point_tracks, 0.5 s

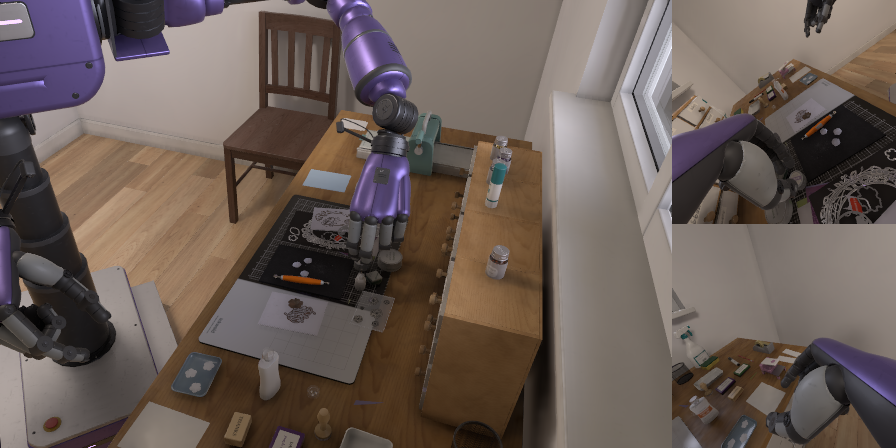R -450 196 971, 71 57 42, -6 64 -77, 37, tips 27 38 218, 26 126 219, 11 76 130, -17 70 116, -37 68 104. L 70 60 1342, -4 79 61, 22 -59 78, 23, tips 26 -57 218, 41 -106 220, 11 -106 219, -17 -70 115, -37 -68 104. Camera 1684, 4 -79 -61
0: (23.0, 297.2, 0.921)
1: (92.4, 319.2, 0.993)
2: (79.3, 344.1, 0.949)
3: (0.027, 0.038, 0.218)
4: (0.026, 0.126, 0.219)
5: (0.011, 0.076, 0.130)
6: (-0.017, 0.070, 0.116)
7: (-0.037, 0.068, 0.104)
10: (366.7, 208.1, 1.269)
11: (364.7, 241.6, 1.359)
12: (361.6, 252.3, 1.326)
13: (0.026, -0.057, 0.218)
14: (0.041, -0.106, 0.220)
15: (0.011, -0.106, 0.219)
16: (-0.017, -0.070, 0.115)
17: (-0.037, -0.068, 0.104)

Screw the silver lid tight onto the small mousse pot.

0: (22.9, 297.3, 0.921)
1: (92.3, 319.3, 0.993)
2: (79.2, 344.2, 0.949)
10: (364.0, 184.7, 1.237)
11: (361.4, 218.4, 1.334)
12: (360.2, 233.4, 1.286)
13: (0.026, -0.049, 0.218)
14: (0.041, -0.115, 0.220)
15: (0.011, -0.115, 0.219)
17: (-0.037, -0.068, 0.105)
